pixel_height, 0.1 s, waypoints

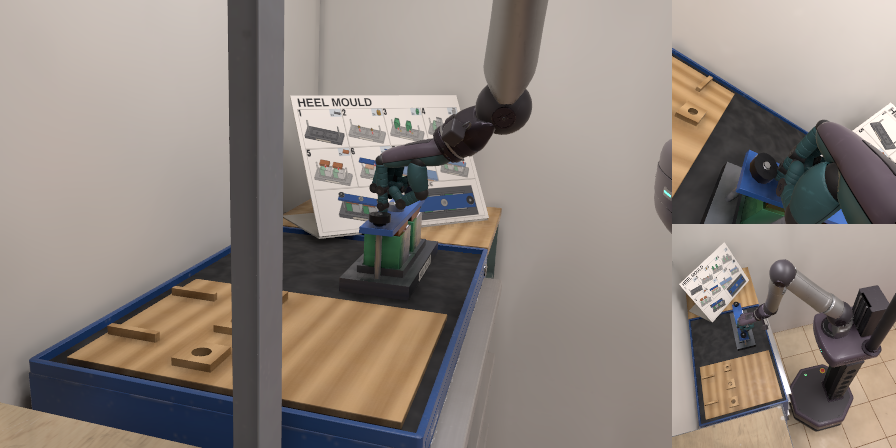R 84 232 985, -23 97 12, -85 -26 46, 0, tips 21 44 80, 17 50 125, 6 43 75, -10 40 66, -22 39 60. Base. Camera 357, 1 25 97, 100 -3 0

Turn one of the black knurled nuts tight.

R391213126500500500500t501500501i501497499m500500500r500500501l500500501
